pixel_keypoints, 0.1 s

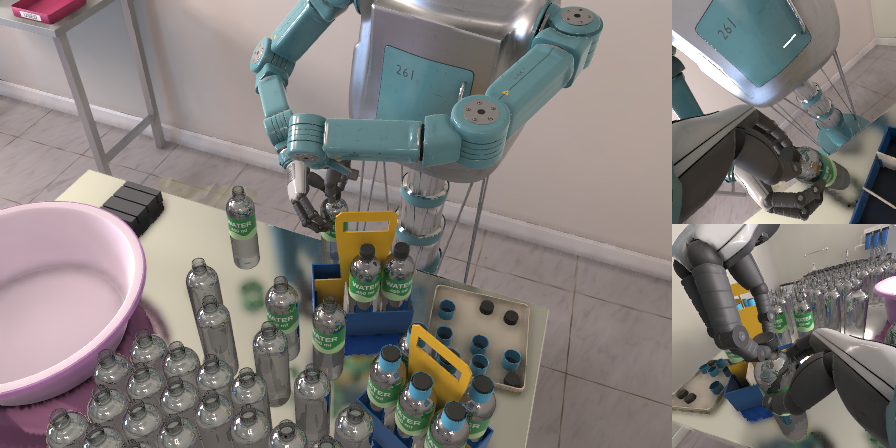R -8 -20 1226, 74 66 17, -41 64 -65, 51, tips 15 14 124, 21 80 125, 5 80 125. L 0 -69 1175, -3 71 70, -37 65 -67, 24, tips 16 -25 125, 20 -65 126, 4 -65 126. Base. Camera 1003, 2 -71 -71

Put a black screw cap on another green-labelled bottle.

R453427500500472496489497504t502529493i499482497m500489498 L501377501495461498503437503t500504500i500493500m500493500 B500500500
